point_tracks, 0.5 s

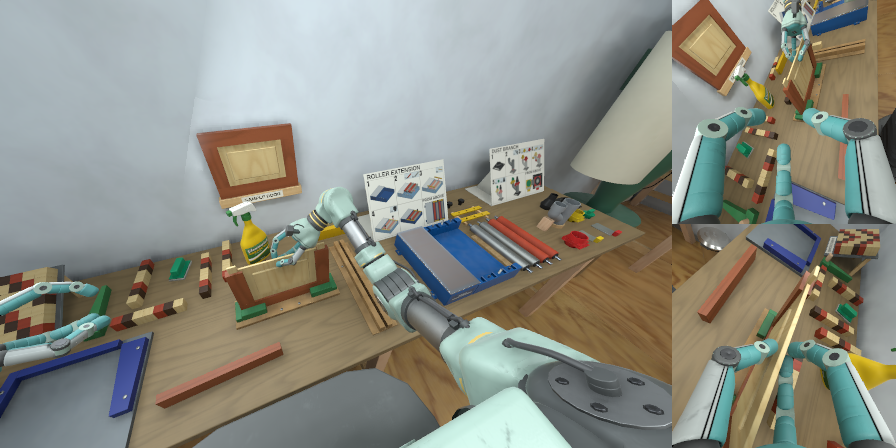R -167 102 661, -71 68 19, -38 -59 71, 12, tips 0 -17 146, 10 8 145, -9 8 146. L -417 149 380, 49 -11 86, 83 37 -42, 49, tips 0 33 147, 28 -16 147, -28 -17 147. Base. Head -21 40. Camera 711, 0 -77 -64
0: (306.0, 230.1, 0.638)
1: (279.3, 261.5, 0.649)
2: (277.2, 254.0, 0.672)
3: (0.000, -0.017, 0.146)
4: (0.010, 0.008, 0.145)
5: (-0.009, 0.008, 0.146)
10: (-50.6, 354.7, 0.277)
11: (97.0, 322.3, 0.366)
12: (82.1, 300.5, 0.395)
13: (0.000, 0.033, 0.147)
14: (0.028, -0.016, 0.147)
15: (-0.028, -0.017, 0.147)
base: (0.000, 0.000, 0.000)
head: (-0.366, 0.696)

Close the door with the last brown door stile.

0: (306.1, 230.1, 0.638)
1: (280.6, 265.9, 0.636)
2: (276.1, 250.0, 0.684)
3: (0.000, -0.032, 0.146)
4: (0.027, 0.016, 0.146)
5: (-0.027, 0.016, 0.147)
10: (-50.7, 354.8, 0.277)
11: (97.0, 322.5, 0.365)
12: (82.0, 300.4, 0.395)
13: (0.000, 0.034, 0.147)
14: (0.027, -0.016, 0.146)
15: (-0.029, -0.017, 0.147)
